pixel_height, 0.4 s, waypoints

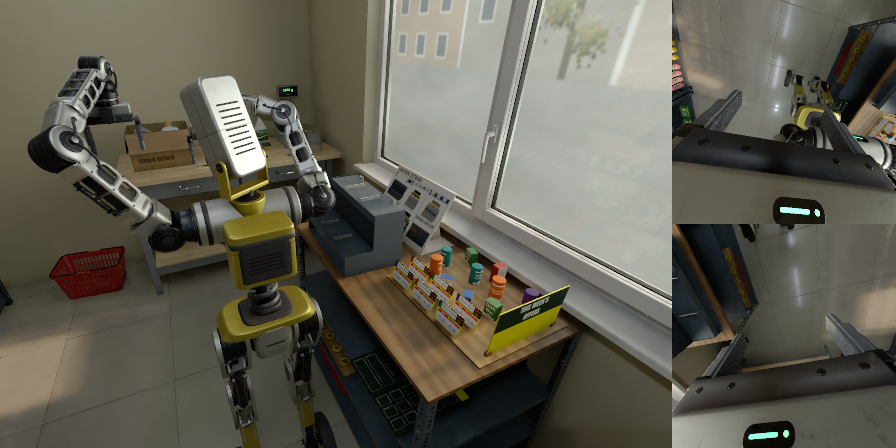R -444 394 1231, 0 100 0, -90 0 -43, 110. L -624 291 1001, 0 100 0, 90 0 43, 110. Base. Camera 874, 0 48 88, 100 0 0

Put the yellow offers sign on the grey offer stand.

R211156481500500500500 L118147584 B474500500
